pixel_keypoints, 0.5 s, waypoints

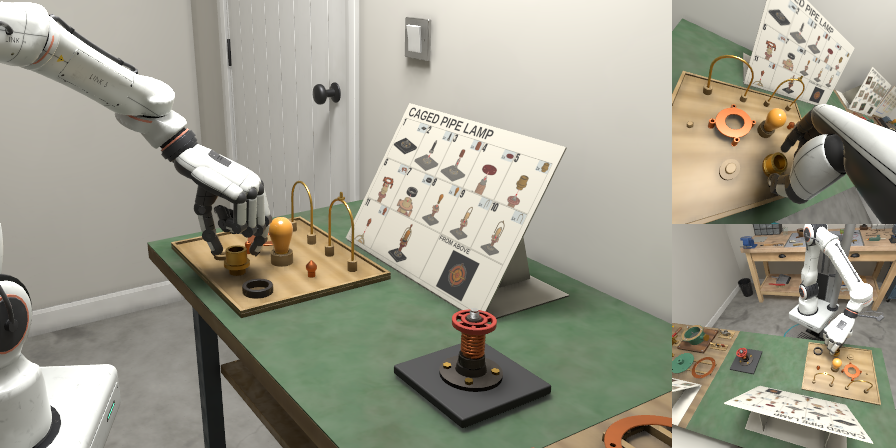R -179 38 1324, 1 94 34, 100 1 -7, 27, tips 21 32 177, 21 101 178, 9 61 106, -14 57 93, -30 55 85. Camera 554, -1 -94 -35

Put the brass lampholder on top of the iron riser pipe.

R396441502387537502413537502t500500500i500500500m500500500l500500500
